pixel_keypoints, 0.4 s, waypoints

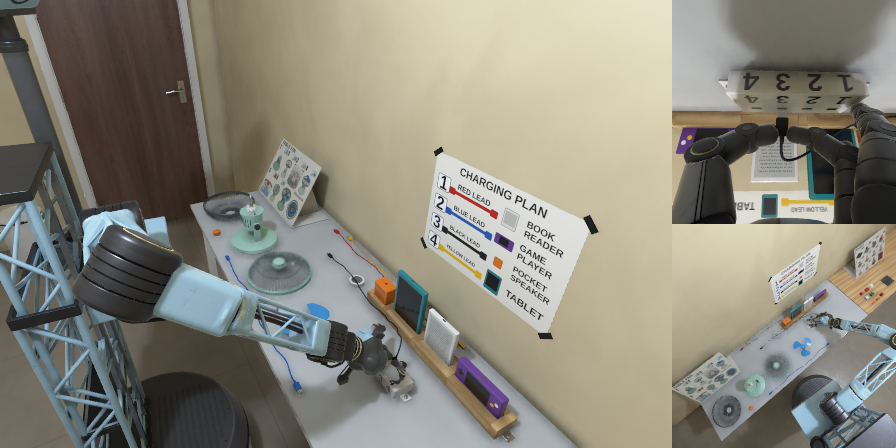R 155 370 1088, 62 38 68, -48 -49 72, 9, tips 0 -19 158, 30 95 176, 0 13 161, -30 94 177. Base. Camera 940, 2 -86 -52

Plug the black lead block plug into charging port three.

R530693501558705503553697498t500517489i500499501m500472480r500501500 B500500500
